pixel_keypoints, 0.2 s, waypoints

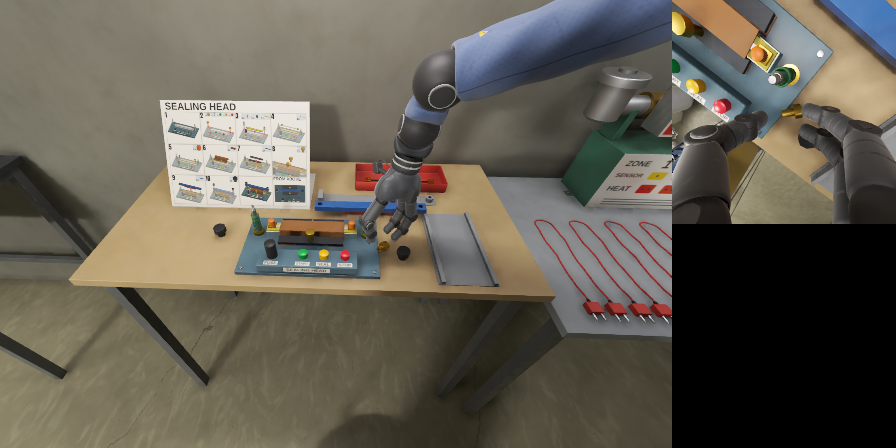R 113 22 709, -17 78 61, 84 -20 50, 42, tips 0 -33 176, 15 32 178, -15 32 178. Base. Head -4 43. Camera 572, 0 -72 -69

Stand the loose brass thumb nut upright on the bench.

R560453517540523503554510515t500500500i500500500m500500500 B500500500
